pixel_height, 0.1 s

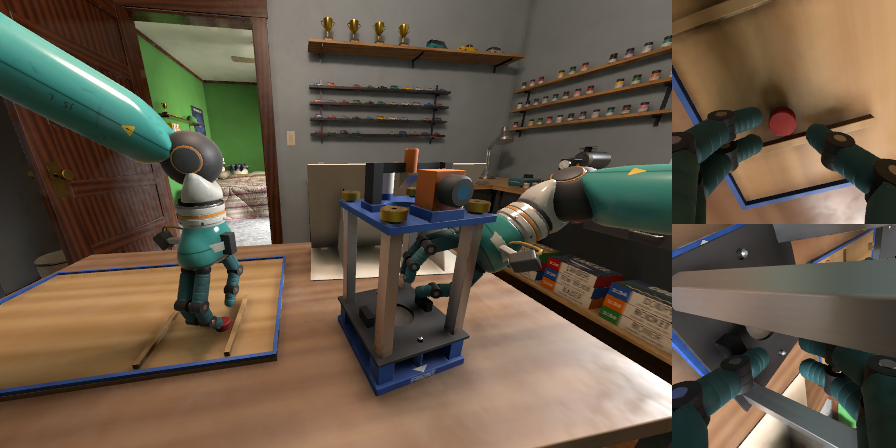R 127 187 307, -81 58 4, -58 -81 3, 22, tips 0 -20 145, 12 19 146, -12 19 146. L -191 241 311, 0 100 0, 18 0 98, 32, tips 0 25 145, 12 -24 146, -12 -24 147. Base. Head 19 17. Camera 285, 0 30 96, 100 0 0

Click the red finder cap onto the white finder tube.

R417280097500500500503t500498501i500500500m500500500 L220315028500500500500t500500500i500500500m500500500 B500500500
